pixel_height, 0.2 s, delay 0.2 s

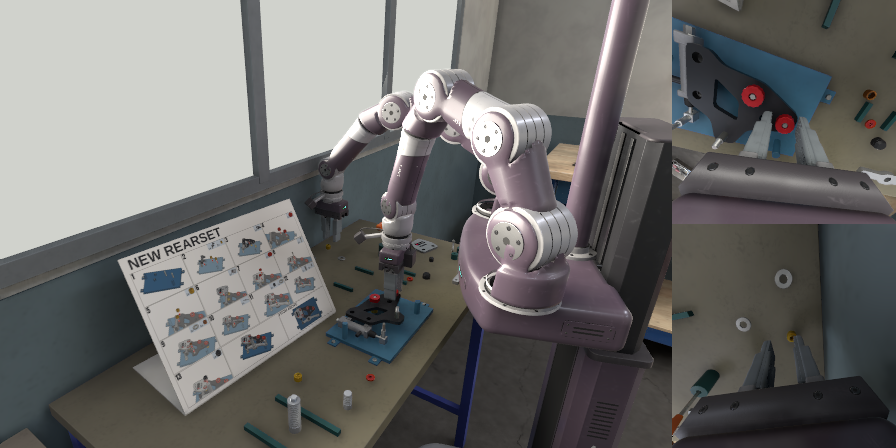R -12 572 1248, 0 100 0, -83 0 56, 29. L 143 566 917, 0 100 0, 45 0 89, 35. Base. Camera 623, 0 39 92, 100 0 0

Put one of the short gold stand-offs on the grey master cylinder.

R328239035500500500500 L381289084500452500500 B500500500
